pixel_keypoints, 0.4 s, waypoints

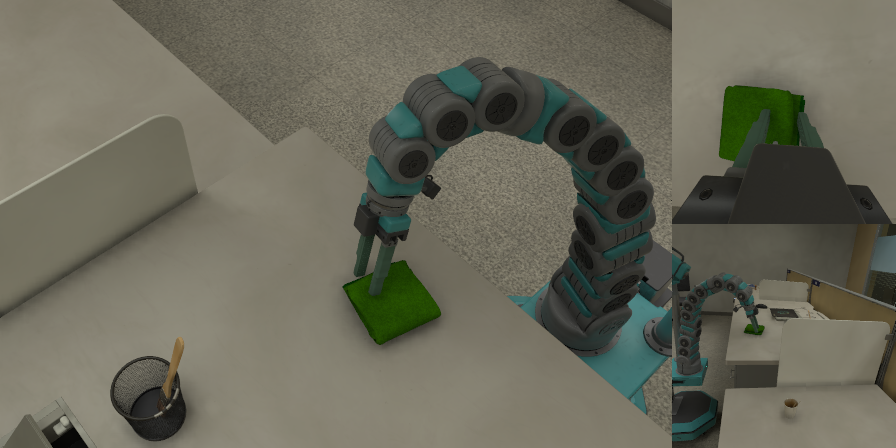R 50 85 1132, -17 81 55, -48 -56 67, 37. Camera 1851, 1 -59 -81

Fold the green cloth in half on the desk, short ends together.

R545484509538594506525571500
